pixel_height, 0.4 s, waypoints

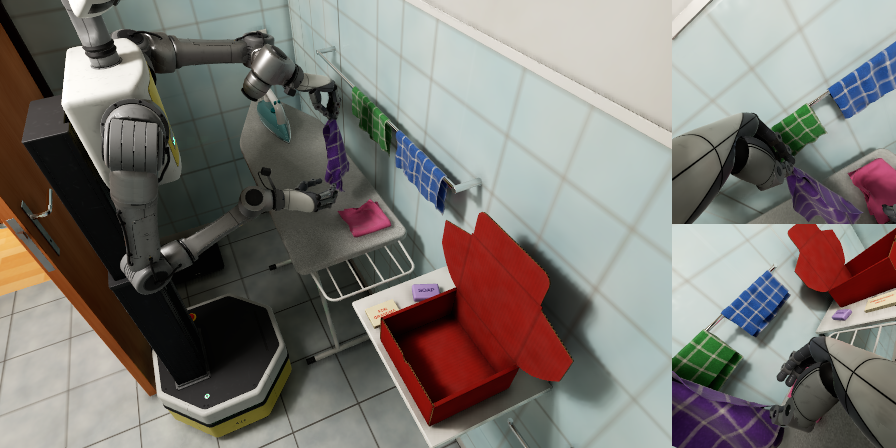R -79 828 1019, 56 19 81, 81 12 -58, 36, tips 14 25 134, 25 76 136, 6 78 135, -11 76 132. L -55 641 1109, 16 98 7, -89 18 -43, 0, tips 19 -51 132, 26 -61 136, 6 -56 133, -11 -55 131. Base. Camera 999, -4 70 71, 100 6 0

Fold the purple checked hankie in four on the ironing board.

R329179169500501500484t501512498i500490499m500494500r500498500 L328114358t501488494i497513495m500500500r500500500 B500500500
